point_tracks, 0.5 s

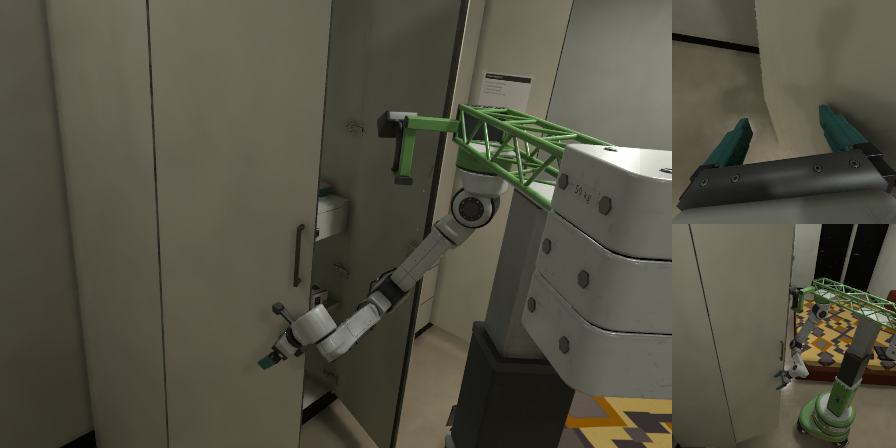R -172 354 1360, -55 49 68, 46 -50 74, 94. Camera 1772, 8 -93 -35
0: (294.7, 335.6, 1.279)
1: (261.6, 364.4, 1.318)
2: (284.1, 336.1, 1.402)

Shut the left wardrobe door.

0: (303.1, 310.9, 1.389)
1: (273.2, 338.6, 1.429)
2: (293.9, 314.2, 1.512)
